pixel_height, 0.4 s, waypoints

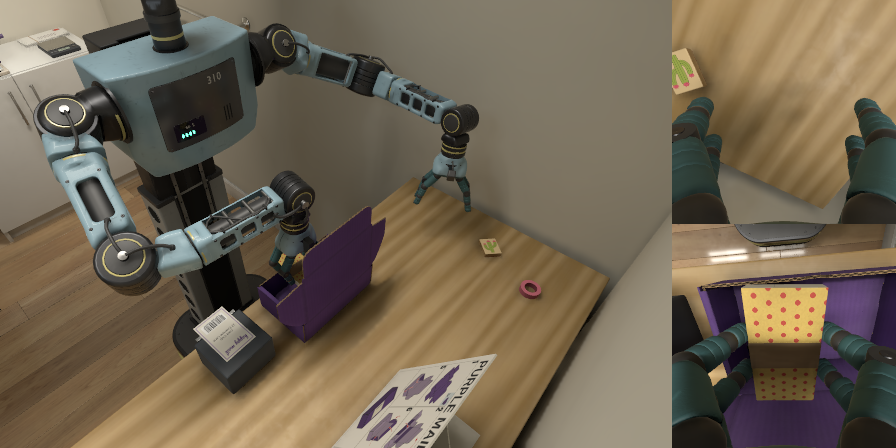R -88 747 614, -2 100 0, 73 1 68, 52, tips 18 -33 130, 19 35 131, -19 35 131, -19 -34 131. L 282 749 846, -5 98 -18, -98 -1 22, 112, tips 19 66 131, 19 -66 131, -19 -66 131, -19 66 131. Base. Camera 865, 0 70 71, 100 0 0

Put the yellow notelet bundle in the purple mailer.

R328268061501492498485t500514497i500477495m500477495r500523495 L442199115t500500500i500500500m500500500r500500500 B500500500
